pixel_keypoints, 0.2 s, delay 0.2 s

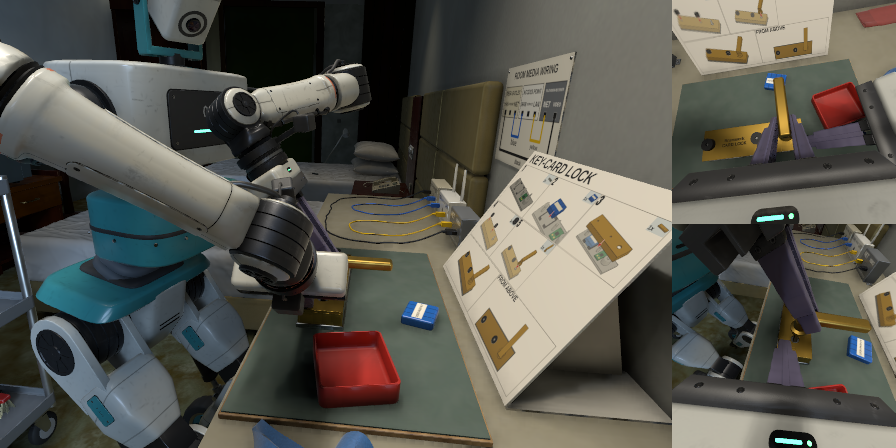R -45 112 591, 5 38 92, 100 6 -8, 0. L -7 57 605, 54 82 20, -9 29 -95, 21. Base. Camera 344, 4 -95 -30

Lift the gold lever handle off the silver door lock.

R458582502461611501477613500 L458453532499552539501541522 B500500500
